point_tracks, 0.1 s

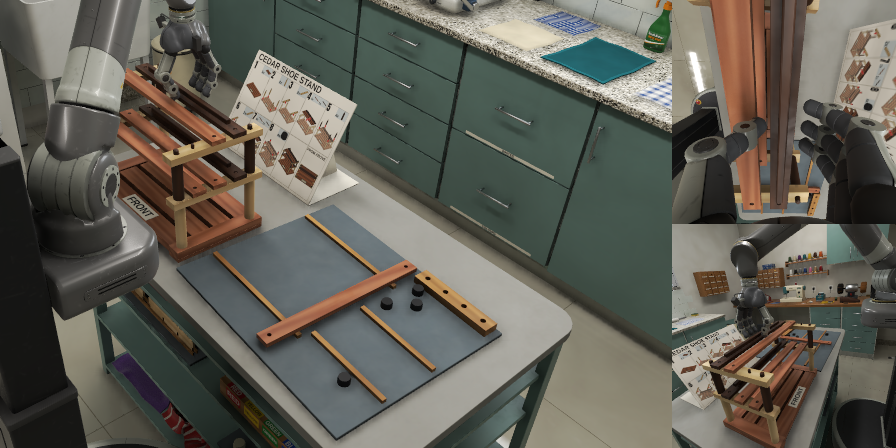R -364 -335 1774, -6 78 62, 75 -38 55, 46, tips 0 -36 176, 30 34 178, 0 34 178, -30 34 178. Base. Camera 1131, 8 -80 -59
0: (183.2, 40.2, 1.699)
1: (174.7, 90.0, 1.755)
2: (198.0, 82.6, 1.792)
3: (0.000, -0.036, 0.176)
4: (0.030, 0.034, 0.178)
5: (0.000, 0.034, 0.178)
6: (-0.030, 0.034, 0.178)
base: (0.000, 0.000, 0.000)

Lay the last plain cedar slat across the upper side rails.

0: (182.9, 34.7, 1.691)
1: (174.1, 85.0, 1.746)
2: (198.1, 77.5, 1.784)
3: (0.000, -0.037, 0.176)
